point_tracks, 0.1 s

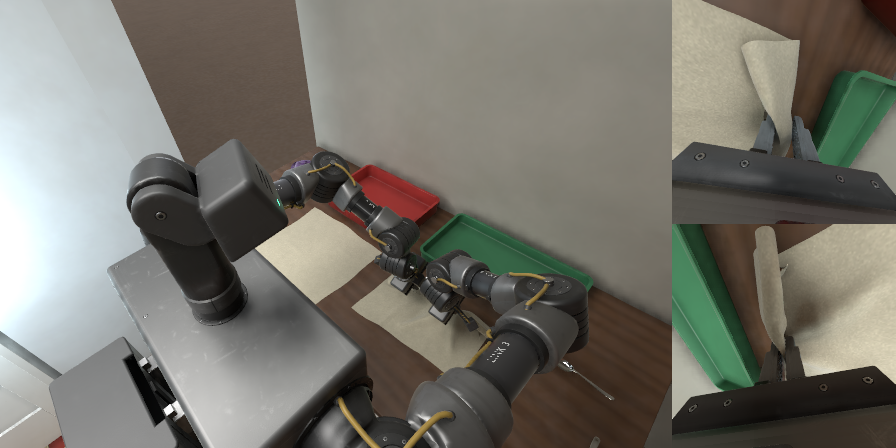R 336 238 1006, 43 38 82, -59 80 -6, 7. L 248 176 1080, 43 38 82, 59 -80 6, 22. Base. Camera 1755, -9 -72 -68
0: (446.3, 298.4, 0.908)
1: (456.5, 303.3, 1.007)
2: (451.1, 311.0, 1.005)
10: (406.2, 270.2, 0.982)
11: (420.8, 275.3, 1.082)
12: (412.7, 286.7, 1.079)
base: (0.000, 0.000, 0.000)

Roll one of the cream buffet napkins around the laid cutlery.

0: (442.8, 303.7, 0.907)
1: (457.1, 302.2, 1.004)
2: (452.3, 309.5, 1.006)
10: (401.8, 275.7, 0.982)
11: (420.3, 274.8, 1.078)
12: (413.4, 285.8, 1.081)
